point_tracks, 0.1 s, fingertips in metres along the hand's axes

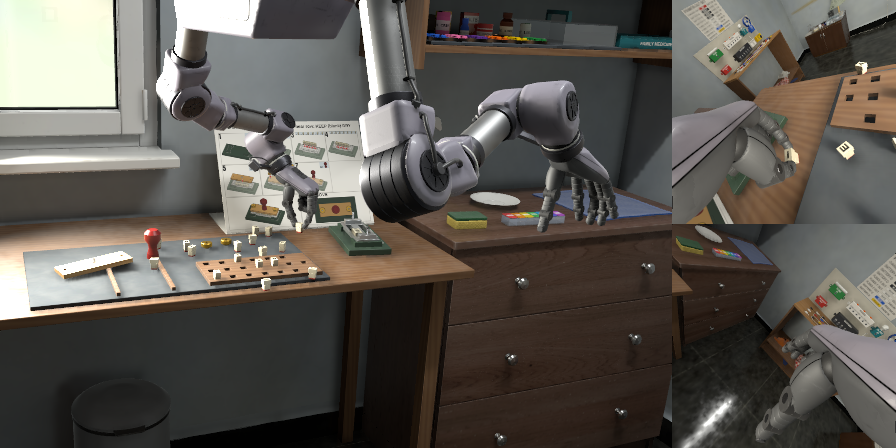R 380 -6 1272, -6 96 29, 78 -14 61, 96, tips 15 -12 123, 26 105 124, 5 106 125, -16 106 122, -40 102 103. L -86 -4 1884, -1 97 25, -95 -9 29, 4, tips 15 -32 124, 22 -60 125, 5 -44 67, -11 -40 59, -27 -38 54. Base. Camera 1413, 6 -96 -29
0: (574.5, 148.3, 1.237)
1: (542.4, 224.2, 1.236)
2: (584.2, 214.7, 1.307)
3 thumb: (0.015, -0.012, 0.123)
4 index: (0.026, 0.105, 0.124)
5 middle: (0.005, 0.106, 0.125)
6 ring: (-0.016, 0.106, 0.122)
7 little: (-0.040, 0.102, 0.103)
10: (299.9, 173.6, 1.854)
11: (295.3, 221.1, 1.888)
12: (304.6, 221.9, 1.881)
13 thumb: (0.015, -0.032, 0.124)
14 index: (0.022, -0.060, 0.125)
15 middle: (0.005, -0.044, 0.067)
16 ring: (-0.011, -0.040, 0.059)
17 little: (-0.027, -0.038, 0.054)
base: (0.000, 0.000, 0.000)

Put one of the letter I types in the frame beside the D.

10: (313.9, 169.4, 1.867)
11: (312.8, 217.1, 1.899)
12: (320.8, 216.8, 1.898)
13 thumb: (0.017, -0.042, 0.121)
14 index: (0.021, -0.050, 0.122)
15 middle: (0.005, -0.044, 0.065)
16 ring: (-0.011, -0.041, 0.057)
17 little: (-0.027, -0.039, 0.052)
